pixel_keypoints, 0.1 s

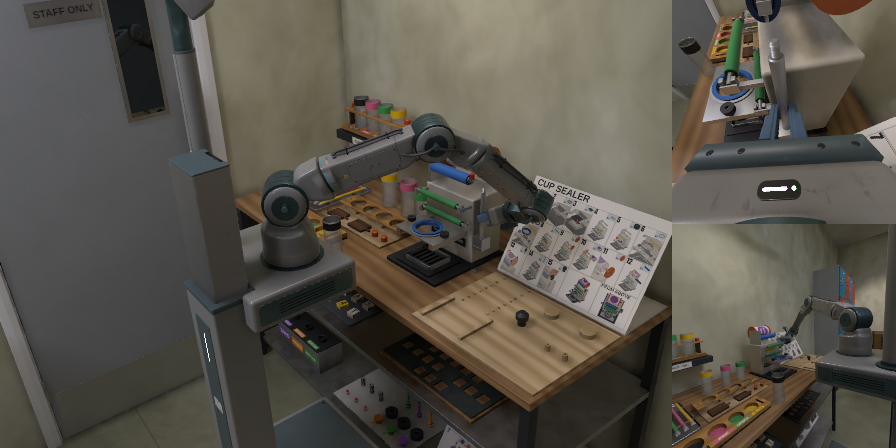R 430 -19 1837, -39 13 91, 87 -27 41, 13. Base. Camera 1785, -7 -89 -46

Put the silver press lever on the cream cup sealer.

R673483501644492503649489500 B500500500
